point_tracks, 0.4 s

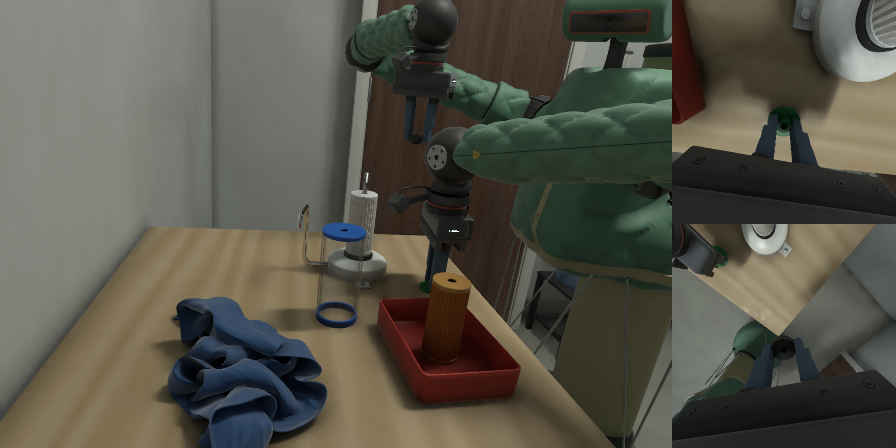R 162 -178 911, -8 94 32, -86 -23 46, 29. L 164 92 765, -8 94 33, -4 -33 94, 19. Base. Camera 339, 8 -94 -32
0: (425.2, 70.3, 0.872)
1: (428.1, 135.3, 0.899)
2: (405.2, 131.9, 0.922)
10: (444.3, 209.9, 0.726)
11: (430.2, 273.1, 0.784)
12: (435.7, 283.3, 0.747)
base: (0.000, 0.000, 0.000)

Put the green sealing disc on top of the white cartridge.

0: (425.2, 70.3, 0.872)
1: (421.5, 134.3, 0.906)
2: (411.5, 132.8, 0.915)
10: (448.2, 184.7, 0.713)
11: (434.9, 253.0, 0.761)
12: (437.9, 257.8, 0.743)
